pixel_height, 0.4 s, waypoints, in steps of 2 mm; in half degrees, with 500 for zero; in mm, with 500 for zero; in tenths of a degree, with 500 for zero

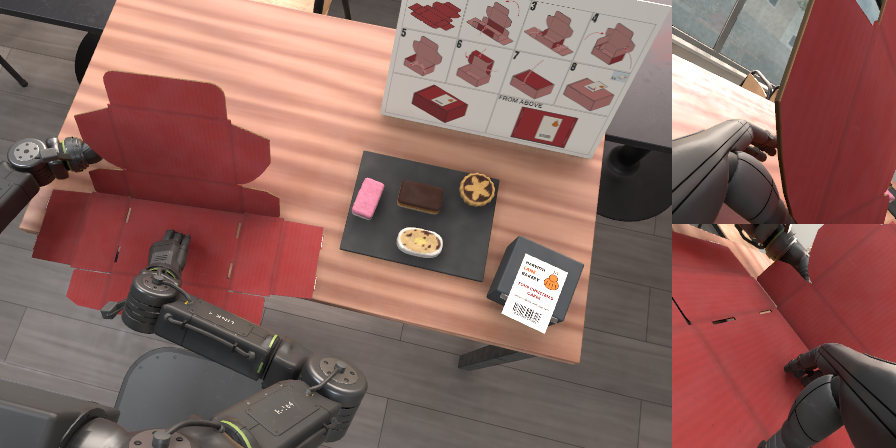R -307 998 228, 0 100 0, -15 0 99, 81, tips 12 -10 103, 18 89 104, 2 94 104, -11 90 102, -24 88 86. L -359 959 441, 92 23 -32, -33 0 -94, 81, tips 10 5 103, 18 -89 104, 3 -90 105, -11 -90 102, -24 -88 86. Base. Camera 1812, -1 95 30, 100 1 0

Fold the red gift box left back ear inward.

R173268404497500500500t500500500i500500500m500492503r500500500 L150140423500492501500t503505499 B500501500
